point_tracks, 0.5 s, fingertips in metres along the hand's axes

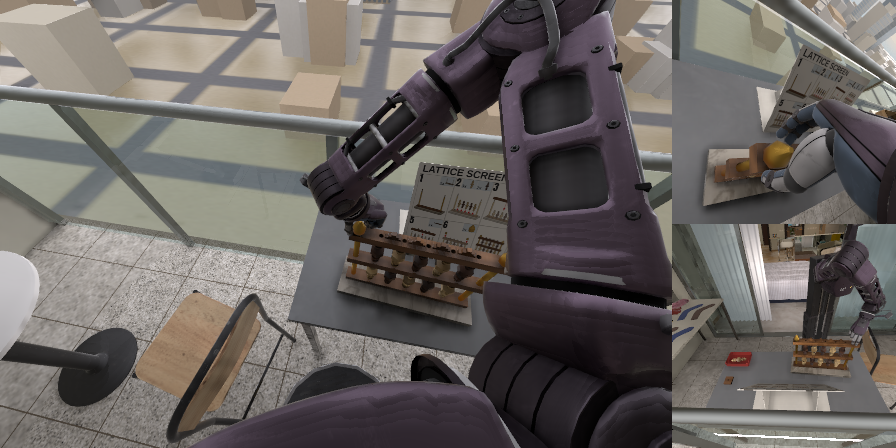R 52 5 543, -7 62 78, 77 -46 43, 40, tips 12 13 104, 20 66 105, 5 66 105, -8 34 55, -18 33 50. Base. Head -15 54. Camera 723, 0 -58 -81
0: (367.7, 184.9, 0.449)
1: (348.2, 231.6, 0.530)
2: (368.2, 218.8, 0.556)
3 thumb: (0.012, 0.013, 0.104)
4 index: (0.020, 0.066, 0.105)
5 middle: (0.005, 0.066, 0.105)
6 ring: (-0.008, 0.034, 0.055)
7 little: (-0.018, 0.033, 0.050)
base: (0.000, 0.000, 0.000)
head: (-0.255, 0.949)

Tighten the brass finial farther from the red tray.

0: (388.7, 149.9, 0.396)
1: (362.4, 212.1, 0.469)
2: (386.2, 191.8, 0.509)
3 thumb: (0.012, 0.003, 0.104)
4 index: (0.020, 0.076, 0.105)
5 middle: (0.005, 0.076, 0.105)
6 ring: (-0.008, 0.034, 0.056)
